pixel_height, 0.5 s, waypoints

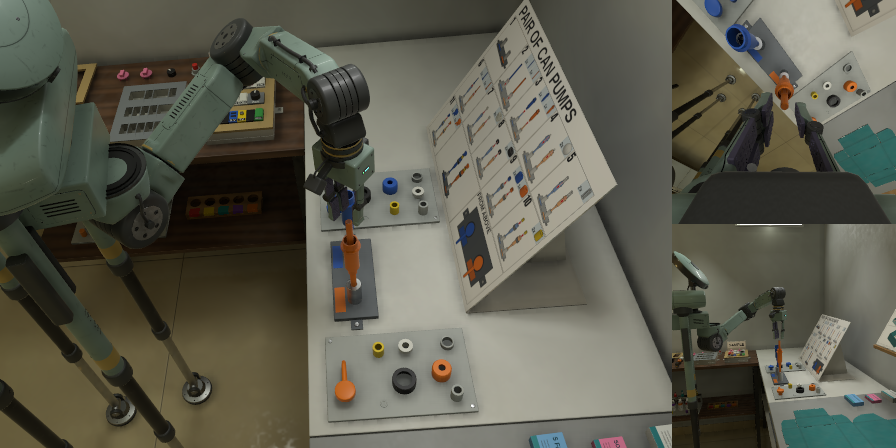R -33 768 673, 0 100 0, 79 0 -61, 28. Base. Camera 1053, -5 77 64, 100 7 0

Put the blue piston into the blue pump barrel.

R349182275500500500500
